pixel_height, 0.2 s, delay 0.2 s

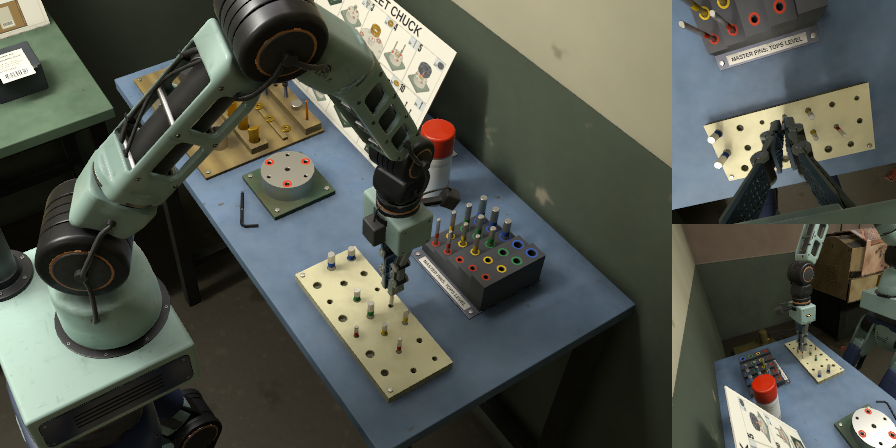R 85 1014 812, 1 100 1, 52 1 -85, 5. Base. Camera 1080, 0 74 68, 100 1 0

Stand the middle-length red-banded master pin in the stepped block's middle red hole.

R421248111500500500495 B500500500
